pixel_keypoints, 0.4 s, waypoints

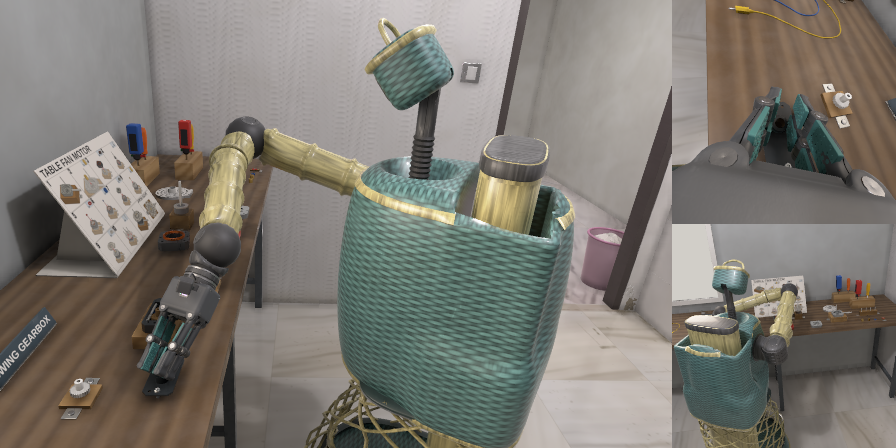R -298 237 799, -32 85 -42, -93 -20 31, 19. Base. Camera 1397, 6 -92 -38

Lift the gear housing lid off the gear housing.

R356621508330721513320715506 B500500500
